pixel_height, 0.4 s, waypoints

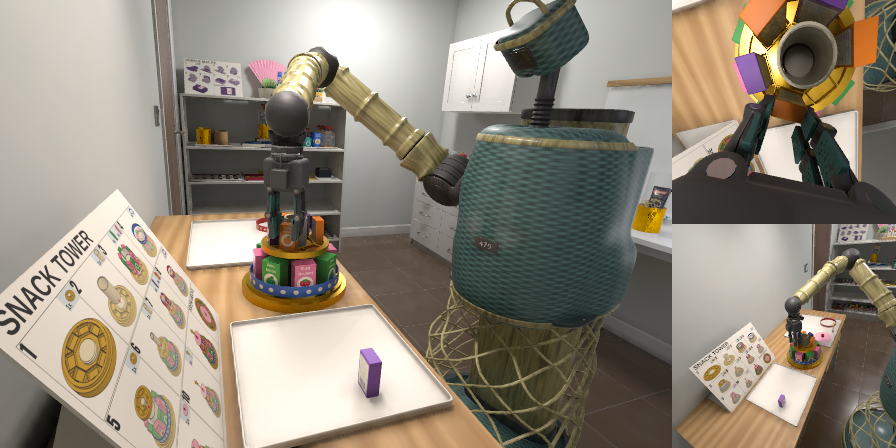R -94 232 728, 0 100 0, 98 0 -20, 35. Camera 400, 1 29 96, 100 -5 0

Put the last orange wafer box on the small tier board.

R285229164500500500498
